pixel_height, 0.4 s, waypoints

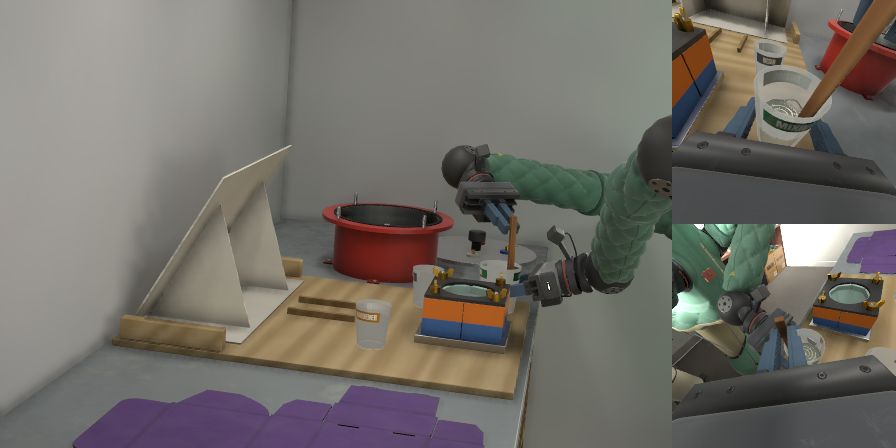R 348 411 2028, 34 37 -86, -93 -1 -37, 11. L 331 524 1993, -89 32 31, 33 0 94, 67. Base. Camera 576, 1 21 98, 100 -7 0

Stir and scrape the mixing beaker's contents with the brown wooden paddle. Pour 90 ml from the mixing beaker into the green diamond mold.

R498230162500499499489 L495289051500500499497
